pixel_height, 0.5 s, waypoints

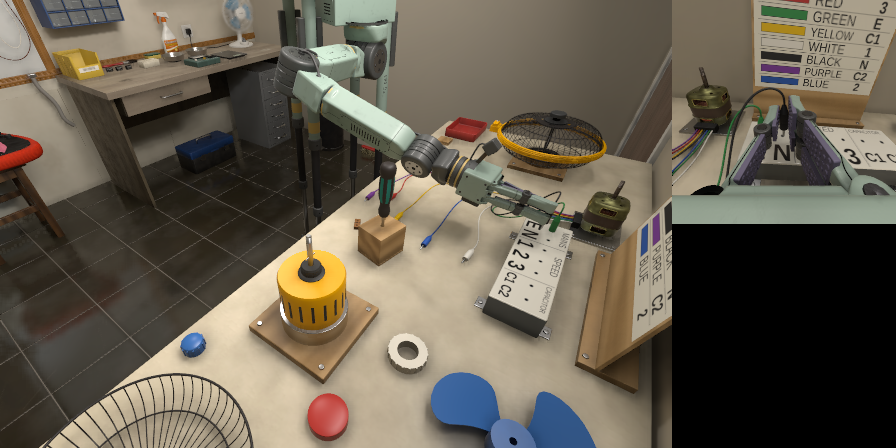R 372 358 506, 79 14 -60, -59 -8 -80, 11. Base. Camera 463, -1 61 79, 100 1 0

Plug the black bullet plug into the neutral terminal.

R549215095503512489489 B500500500
